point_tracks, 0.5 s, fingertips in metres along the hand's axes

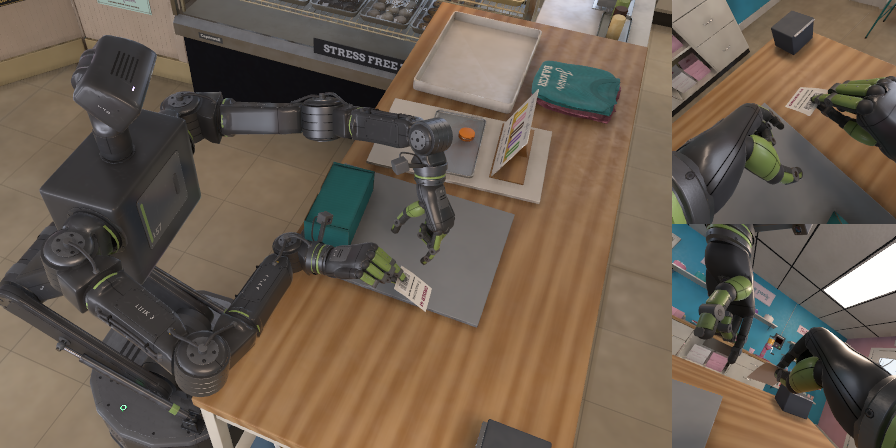R 120 104 1210, 84 52 13, 38 -41 -83, 0, tips 15 40 123, 17 51 125, 6 45 62, -10 43 56, -22 42 51. L 151 39 1274, -43 64 64, -64 -71 28, 47, tips 15 -4 124, 15 -89 126, 7 -44 74, -10 -40 66, -21 -39 60. Base. Camera 1114, 1 -67 -75
0: (345.0, 245.0, 1.194)
1: (395.6, 279.1, 1.218)
2: (400.4, 275.5, 1.202)
3 thumb: (0.015, 0.040, 0.123)
4 index: (0.017, 0.051, 0.125)
5 middle: (0.006, 0.045, 0.062)
6 ring: (-0.010, 0.043, 0.056)
7 little: (-0.022, 0.042, 0.051)
10: (442.2, 203.4, 1.197)
11: (399.0, 230.6, 1.283)
12: (421.5, 254.8, 1.264)
13 thumb: (0.015, -0.004, 0.124)
14 index: (0.015, -0.089, 0.126)
15 middle: (0.007, -0.044, 0.074)
16 ring: (-0.010, -0.040, 0.066)
17 little: (-0.021, -0.039, 0.060)
base: (0.000, 0.000, 0.000)

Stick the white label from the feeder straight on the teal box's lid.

0: (340.0, 240.0, 1.220)
1: (391.2, 272.5, 1.239)
2: (395.5, 268.6, 1.223)
3 thumb: (0.017, 0.046, 0.121)
4 index: (0.018, 0.043, 0.122)
7 little: (-0.021, 0.042, 0.051)
10: (442.1, 203.2, 1.196)
11: (398.8, 230.3, 1.282)
12: (421.5, 254.7, 1.263)
13 thumb: (0.016, -0.004, 0.124)
14 index: (0.015, -0.090, 0.126)
